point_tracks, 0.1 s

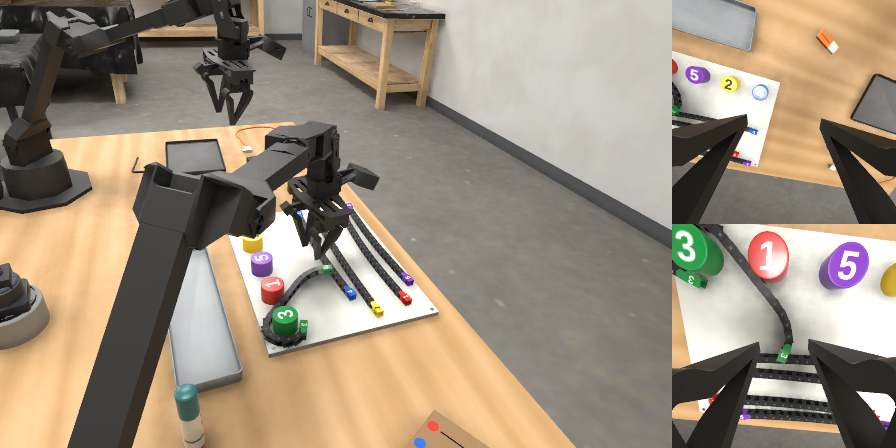R -40 40 789, -7 86 51, -51 -47 72, 44. L -211 -215 871, -12 83 55, -56 -52 65, 66. Camera 528, 6 -85 -53
0: (315.7, 184.0, 0.729)
1: (321.1, 255.2, 0.766)
2: (303.7, 236.8, 0.812)
10: (225.3, 46.9, 0.805)
11: (217.5, 103.9, 0.899)
12: (235.2, 119.7, 0.843)

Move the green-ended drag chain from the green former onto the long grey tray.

0: (315.1, 193.3, 0.740)
1: (321.6, 262.6, 0.780)
2: (302.2, 244.6, 0.823)
